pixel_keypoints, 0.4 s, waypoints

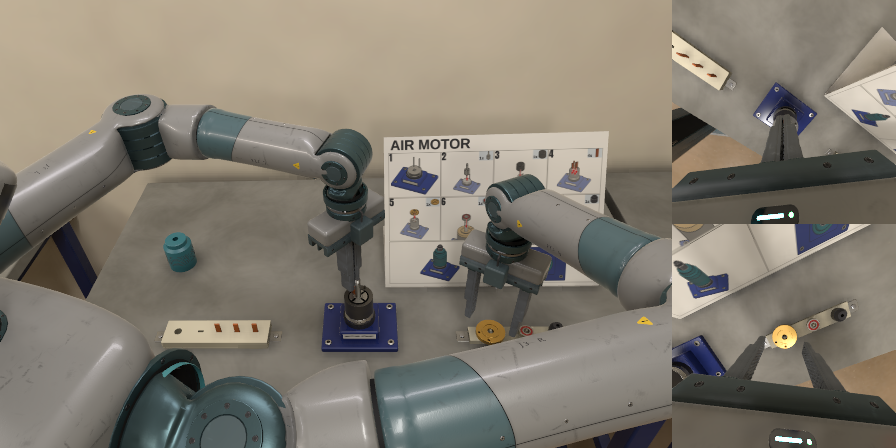R 275 166 928, 6 76 65, 82 33 -46, 70. L 26 102 938, 6 76 65, 73 -47 49, 2. Base. Camera 1654, -6 -76 -65

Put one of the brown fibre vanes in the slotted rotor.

L511510503517582502510589504 B500500500
